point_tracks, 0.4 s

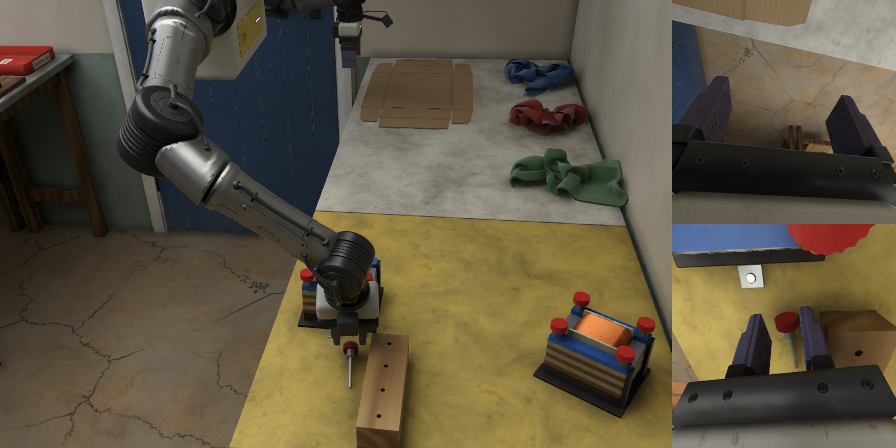R 22 177 1109, 5 68 73, 100 -2 -5, 31. L 43 -460 1859, 4 84 54, -13 54 -83, 94. Base. Camera 793, -4 -84 -54
0: (345.9, 285.7, 1.021)
1: (333.2, 330.9, 1.110)
2: (364.1, 330.5, 1.107)
10: (349.1, 12.1, 1.795)
11: (348.0, 63.1, 1.812)
12: (352.7, 49.3, 1.907)
base: (0.000, 0.000, 0.000)

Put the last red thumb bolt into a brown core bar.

0: (346.5, 297.5, 1.034)
1: (333.8, 341.2, 1.122)
2: (364.4, 340.9, 1.120)
10: (349.0, 12.1, 1.795)
11: (347.9, 63.1, 1.812)
12: (352.6, 49.4, 1.907)
